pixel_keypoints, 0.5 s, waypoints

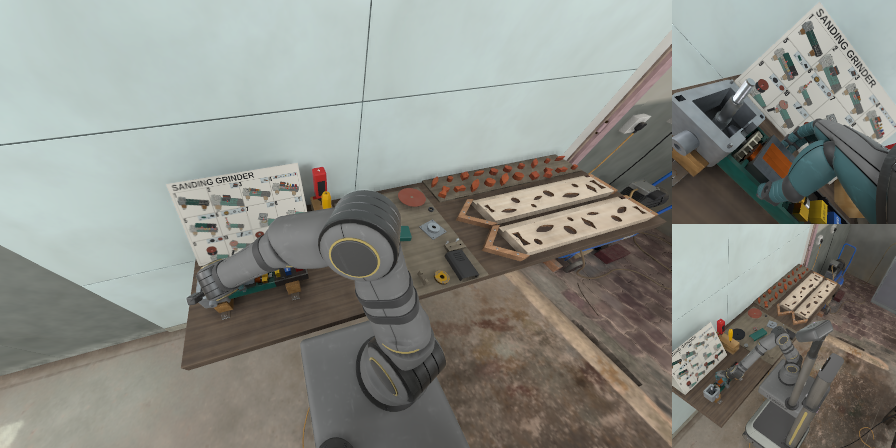R -262 153 636, 1 65 76, -28 -73 63, 52, tips 13 8 105, 18 72 106, 4 72 106. Base. Camera 675, 0 -65 -76

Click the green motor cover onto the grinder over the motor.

R389535476407591473406553486t499492500i500507500m500506500 B500500500
